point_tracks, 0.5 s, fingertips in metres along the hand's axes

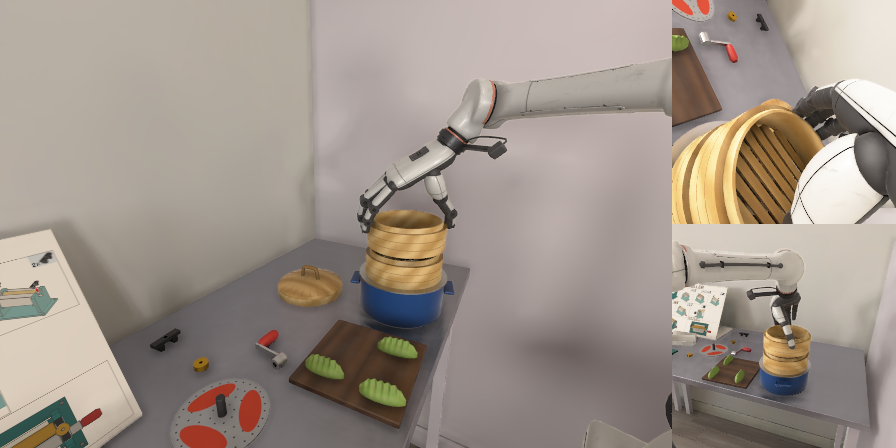R 164 5 714, 3 86 51, -100 4 0, 136, tips 22 -29 167, 31 163 167, 6 163 171, -17 159 167, -40 154 141. Base. Camera 428, 0 -96 -29
0: (411.0, 176.4, 0.653)
1: (440.1, 223.9, 0.714)
2: (372.3, 226.3, 0.715)
3 thumb: (0.022, -0.029, 0.167)
4 index: (0.031, 0.163, 0.167)
5 middle: (0.006, 0.163, 0.171)
6 ring: (-0.017, 0.159, 0.167)
7 little: (-0.040, 0.154, 0.141)
base: (0.000, 0.000, 0.000)

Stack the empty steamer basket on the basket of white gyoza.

0: (409.4, 180.8, 0.655)
1: (438.6, 227.8, 0.716)
2: (370.9, 230.2, 0.717)
3 thumb: (0.019, -0.025, 0.167)
4 index: (0.029, 0.156, 0.170)
5 middle: (0.007, 0.151, 0.174)
6 ring: (-0.016, 0.156, 0.168)
